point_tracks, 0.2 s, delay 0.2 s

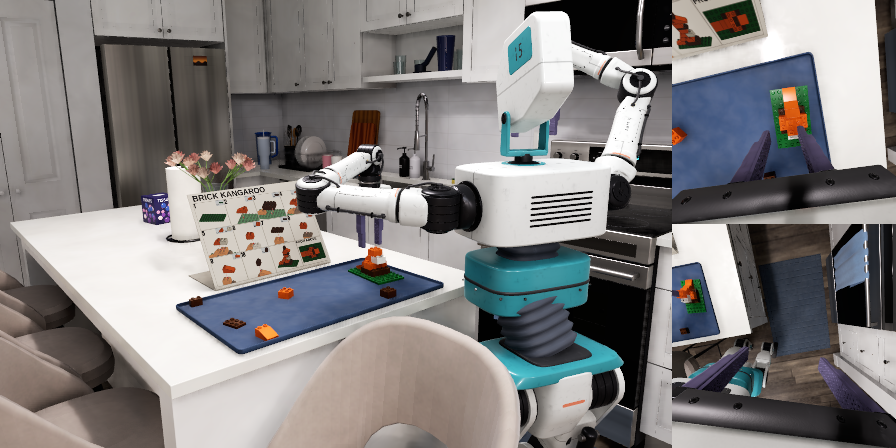R 597 -277 1641, 2 98 22, 94 -9 32, 128. L 102 53 1631, 2 97 23, 83 -14 54, 49. Base. Camera 527, -2 -98 -22
0: (535.6, 90.1, 1.614)
1: (512.7, 132.1, 1.617)
2: (553.2, 130.1, 1.665)
10: (368.7, 201.3, 1.604)
11: (378.2, 238.9, 1.650)
12: (359.7, 242.6, 1.613)
base: (0.000, 0.000, 0.000)

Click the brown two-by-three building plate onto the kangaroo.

0: (535.5, 90.1, 1.614)
1: (512.6, 132.1, 1.617)
2: (553.2, 130.1, 1.664)
10: (345.0, 206.4, 1.539)
11: (354.9, 245.3, 1.586)
12: (336.1, 249.6, 1.545)
